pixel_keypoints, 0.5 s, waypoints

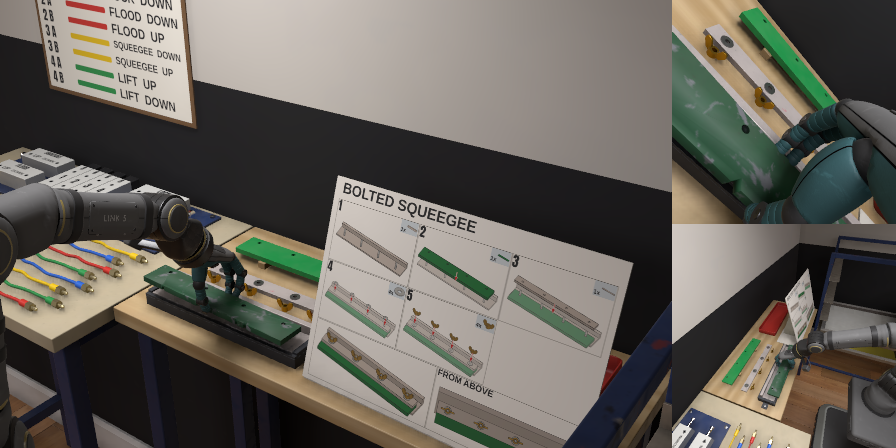R -183 116 1380, 3 90 44, 60 -37 71, 43, tips 13 11 104, 18 67 105, 3 67 105. Base. Camera 784, -2 -89 -45

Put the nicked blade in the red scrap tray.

R373501497370613501391593493t501519496i500487498m500493499 B500500500
